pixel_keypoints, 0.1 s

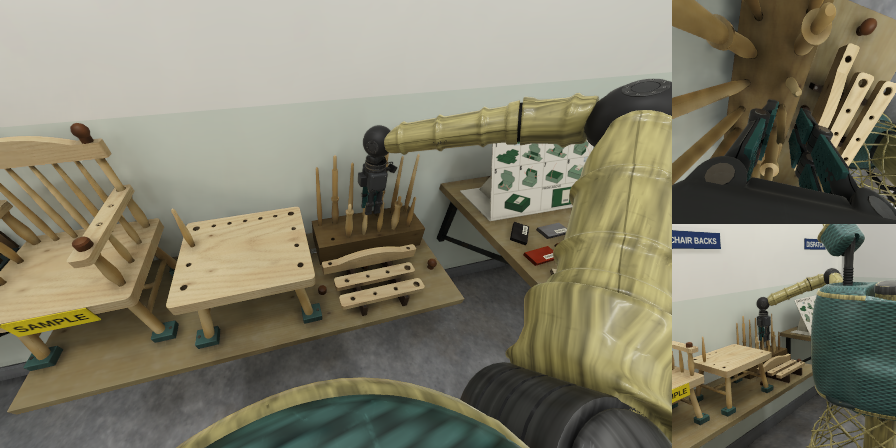R 120 -62 878, 0 74 68, 24 66 -72, 27. Base. Head -24 43. Camera 779, 0 -73 -68

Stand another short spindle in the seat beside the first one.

R537428503531466502536479502 B500500500 E500500
